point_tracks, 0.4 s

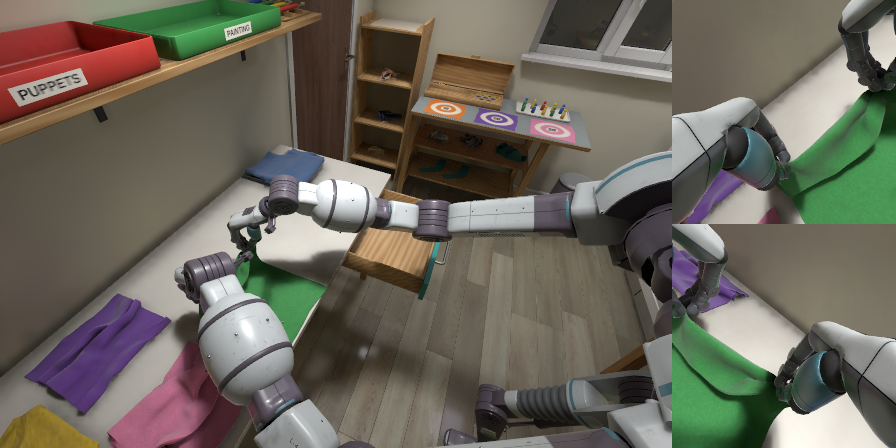R -276 70 988, -10 73 68, -97 -23 11, 0, tips 21 54 151, 30 66 153, 6 69 154. L -358 196 854, -8 70 71, 82 45 -35, 0, tips 19 -52 152, 25 -71 154, 5 -68 153. Base. Camera 1649, 4 -73 -68
0: (243.0, 217.1, 0.906)
1: (249.8, 246.2, 0.987)
2: (243.9, 244.6, 0.989)
3: (0.021, 0.054, 0.151)
4: (0.030, 0.066, 0.153)
5: (0.006, 0.069, 0.154)
10: (192.1, 268.8, 0.769)
11: (205.2, 297.4, 0.850)
12: (200.2, 293.5, 0.857)
13: (0.019, -0.052, 0.152)
14: (0.025, -0.071, 0.154)
15: (0.005, -0.068, 0.153)
base: (0.000, 0.000, 0.000)

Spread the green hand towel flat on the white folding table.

0: (236.5, 218.6, 0.921)
1: (245.8, 247.4, 1.001)
2: (240.0, 246.1, 1.004)
3: (0.026, 0.083, 0.136)
4: (0.029, 0.048, 0.145)
5: (0.007, 0.057, 0.149)
10: (186.5, 269.0, 0.786)
11: (201.3, 298.1, 0.864)
12: (196.5, 294.4, 0.872)
13: (0.026, -0.083, 0.136)
14: (0.029, -0.047, 0.144)
15: (0.006, -0.059, 0.149)
